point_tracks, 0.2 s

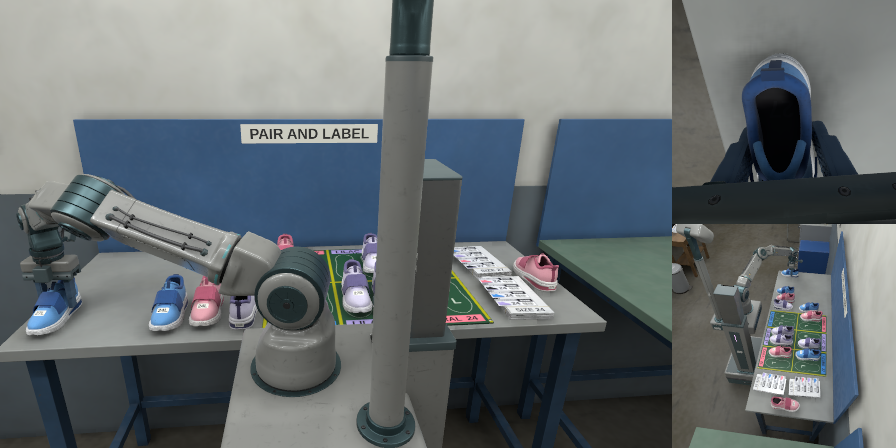R -691 195 1055, -2 94 34, 100 0 7, 51. Base. Camera 585, 1 -94 -34
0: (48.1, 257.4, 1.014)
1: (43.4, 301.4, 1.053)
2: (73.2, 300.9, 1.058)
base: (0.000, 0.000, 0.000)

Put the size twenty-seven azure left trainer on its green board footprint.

0: (45.7, 250.2, 1.008)
1: (44.1, 294.8, 1.047)
2: (68.3, 294.4, 1.050)
